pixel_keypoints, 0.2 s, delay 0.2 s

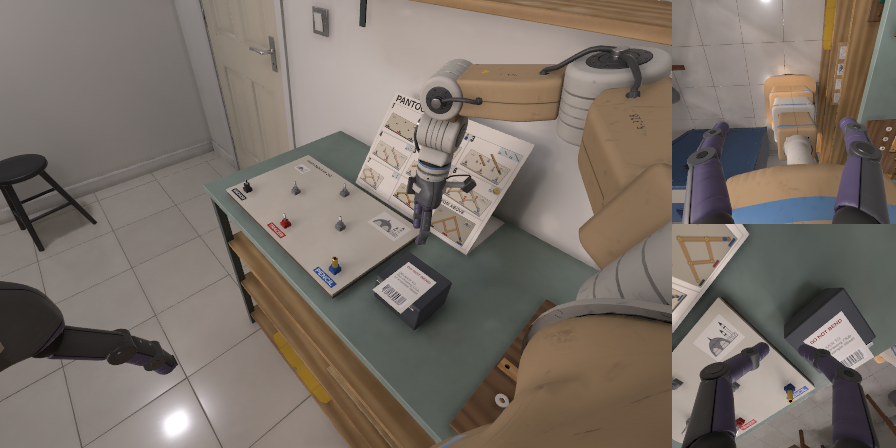R 180 15 721, 0 74 67, -7 67 -74, 33, tips 0 -25 146, 0 25 147. L -210 153 256, 0 75 67, 76 -43 48, 126, tips 0 75 146, 0 -74 147. Base. Head -40 42. Camera 637, 0 -74 -67

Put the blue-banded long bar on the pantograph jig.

R656439505642494503634517508t500499500i500500500 L122678500324704500122886500 B500500500 E500500
